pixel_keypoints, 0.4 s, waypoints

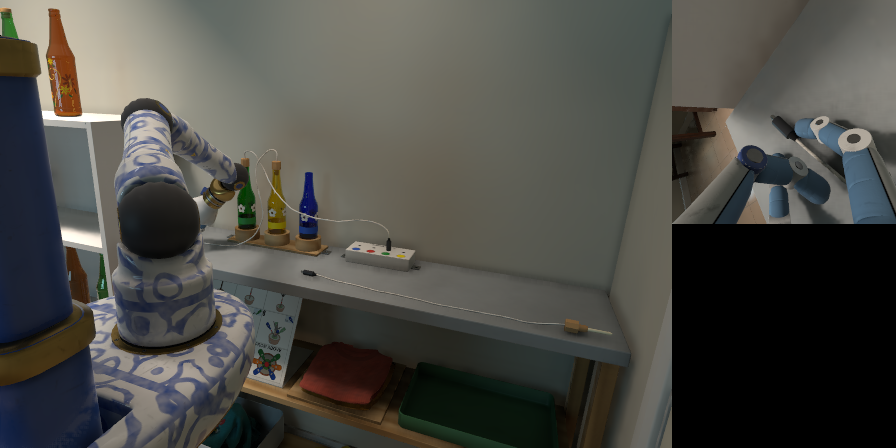R -448 32 1259, -71 63 32, 68 73 8, 38, tips 0 28 102, 18 10 147, -30 9 148. Base. Camera 424, 2 -96 -28

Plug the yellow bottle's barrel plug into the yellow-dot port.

R369475502336506500348525500t500500499i500501500m512501498
